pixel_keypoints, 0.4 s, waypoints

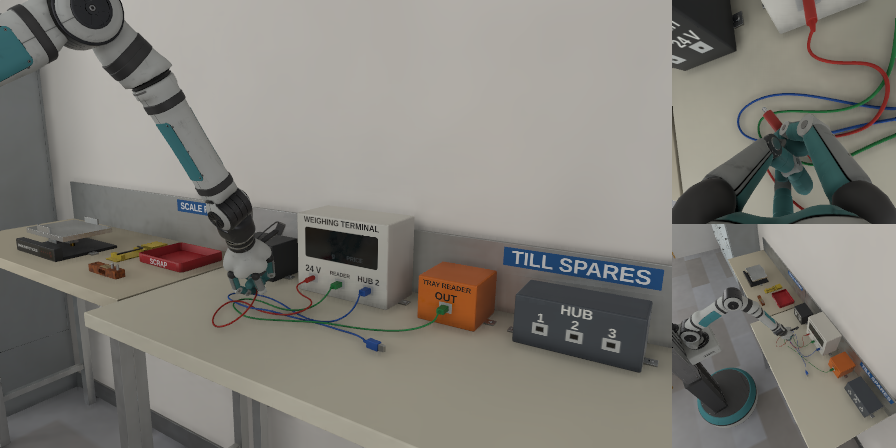R -180 146 1167, 12 70 70, -17 71 -68, 16, tips 0 31 93, -8 0 128, 7 1 139, -8 7 142, 17 6 111. Base. Camera 438, 0 -98 -21

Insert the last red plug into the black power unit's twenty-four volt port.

R409537499424578501418600497t500498508i490506485m481495487r512488488l501500499 B500500500
